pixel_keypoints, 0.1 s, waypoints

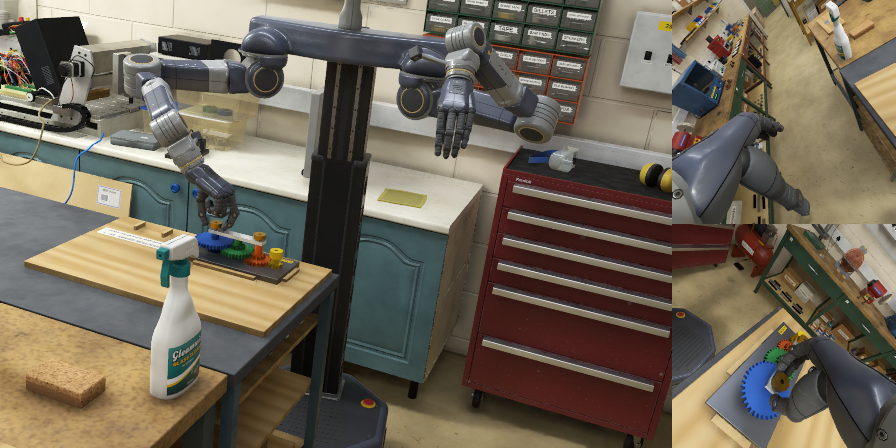R -278 -5 1760, -11 94 34, 98 16 -13, 33, tips 14 23 124, 24 71 126, 7 71 126, -10 40 66, -22 39 60. L 223 -167 1605, -11 93 34, 16 -32 93, 96, tips 15 12 123, 21 -106 124, 4 -106 125, -13 -107 122, -28 -104 102. Base. Camera 724, 11 -93 -34

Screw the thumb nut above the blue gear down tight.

R382421500368497490391494510t500500500i500500500r500500500l500500500 L613296500 B500500500
